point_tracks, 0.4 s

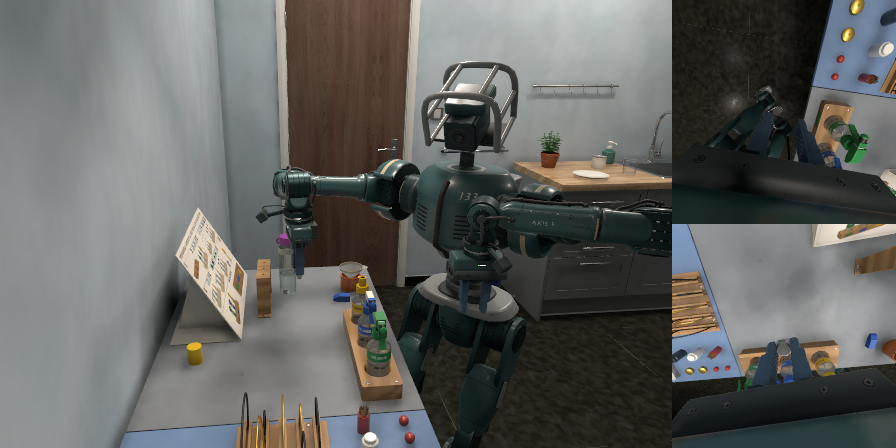R -91 107 1187, -1 95 32, -22 -31 92, 18. L 292 176 1032, -1 94 33, -100 0 -3, 32. Base. Camera 753, 1 -94 -33
0: (297.1, 220.3, 1.149)
1: (299.1, 269.8, 1.170)
2: (296.8, 263.6, 1.205)
10: (478.0, 253.4, 0.993)
11: (460.1, 305.4, 1.032)
12: (484.1, 305.2, 1.033)
base: (0.000, 0.000, 0.000)

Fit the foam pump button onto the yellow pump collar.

0: (296.8, 220.4, 1.149)
1: (298.3, 268.5, 1.178)
2: (297.1, 265.2, 1.197)
10: (477.6, 253.4, 0.993)
11: (459.8, 305.4, 1.032)
12: (483.7, 305.2, 1.033)
base: (0.017, 0.005, -0.192)
